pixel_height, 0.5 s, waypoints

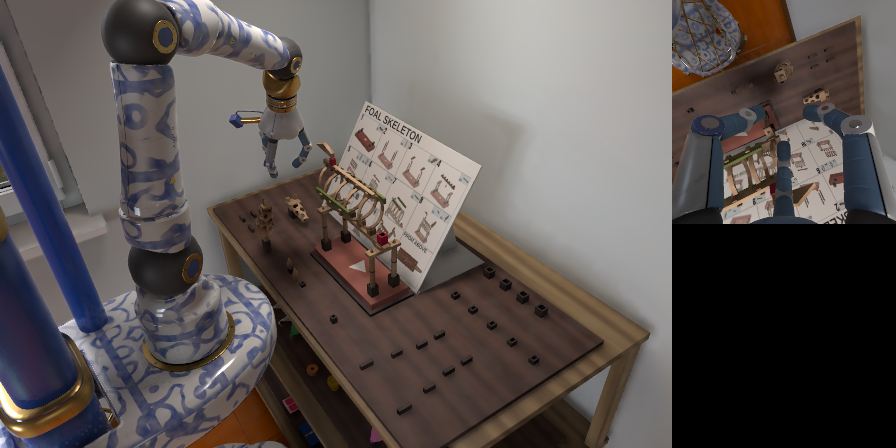R -155 549 1032, -15 97 20, 33 -14 93, 51, tips 0 -33 147, 29 16 146, -29 16 146. Base. Camera 833, -3 57 82, 100 6 0

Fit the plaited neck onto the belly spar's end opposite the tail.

R265201183521464496500t500500500i500500500m500501500 B500500500
